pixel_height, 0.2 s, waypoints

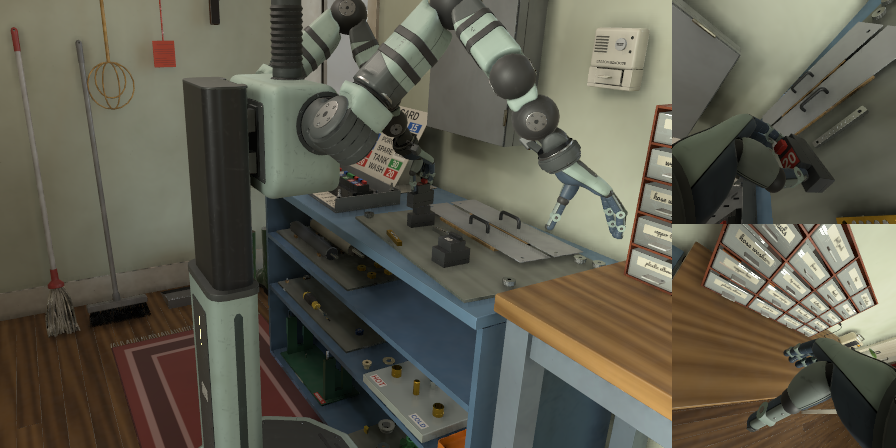R 407 319 895, 0 100 0, 98 0 -21, 81, tips 13 -10 103, 18 89 104, 3 90 105, -11 90 102. L 231 419 1486, 1 100 1, -81 1 -59, 24, tips 12 -13 104, 12 -63 105, 5 -38 53, -9 -36 48. Base. Camera 566, 0 33 94, 100 -1 0

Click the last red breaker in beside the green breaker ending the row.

R582226247500500500500 L421183152500500500484t504459484i507539482m500500500r500500500 B500500500
